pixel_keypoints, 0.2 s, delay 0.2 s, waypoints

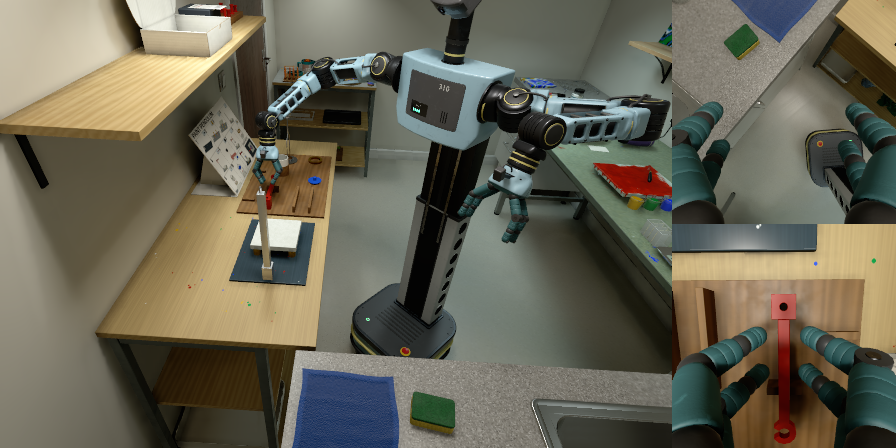R -263 -171 1494, -5 93 35, -100 -5 2, 26, tips 19 -21 131, 19 21 131, -19 21 131, -19 -21 131. L 341 -1 868, -37 87 34, -60 -50 63, 99, tips 19 58 131, 19 -57 131, -19 -58 131, -19 58 131. Base. Camera 886, 4 -80 -60

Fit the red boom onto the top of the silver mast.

R431386502440433503425432503t500500500i500500500m500500500r500500500 L678427498627479502675520497t500500500i500500500m500500500r500501500 B500500501
